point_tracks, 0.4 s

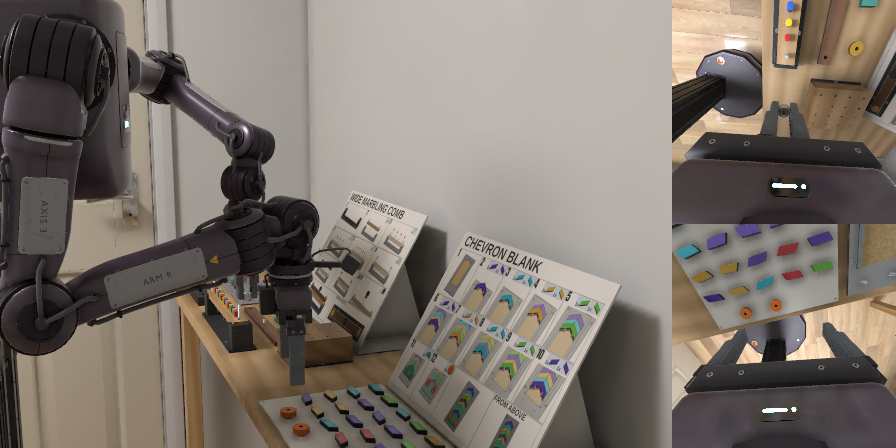R -64 201 1237, 1 99 17, 17 16 -97, 110. L -169 129 1618, 1 99 16, 95 -7 32, 15. Base. Camera 531, -1 -99 -17
0: (289.6, 280.9, 1.217)
1: (286.0, 347.8, 1.300)
2: (296.6, 376.7, 1.174)
10: (243.9, 228.8, 1.599)
11: (254.7, 290.2, 1.624)
12: (236.9, 291.9, 1.613)
base: (0.000, 0.000, 0.000)

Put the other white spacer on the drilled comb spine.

0: (289.5, 281.0, 1.217)
1: (285.9, 347.8, 1.300)
2: (296.5, 376.7, 1.174)
10: (234.7, 218.6, 1.656)
11: (241.8, 278.4, 1.679)
12: (231.6, 279.3, 1.673)
